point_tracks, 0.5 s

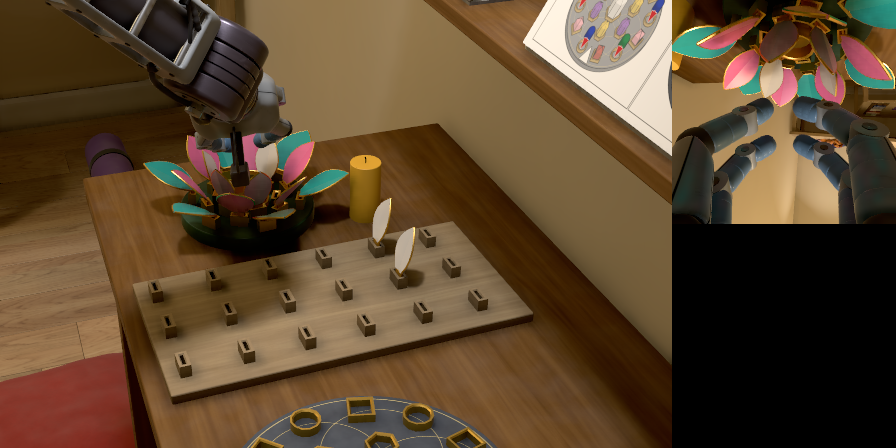R -105 -112 1215, 2 12 99, -99 14 0, 15, tips 18 -15 146, 18 15 146, -18 15 147, -18 -15 147. Base. Camera 678, 0 -85 -52
0: (231.5, 100.4, 1.096)
1: (258.2, 123.1, 1.215)
2: (228.4, 127.4, 1.215)
3: (0.018, -0.015, 0.146)
4: (0.018, 0.015, 0.146)
5: (-0.018, 0.015, 0.147)
6: (-0.018, -0.015, 0.147)
base: (0.000, 0.000, 0.000)

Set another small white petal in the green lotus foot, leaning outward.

0: (377.2, 142.1, 1.049)
1: (363.7, 155.9, 1.170)
2: (333.5, 153.6, 1.162)
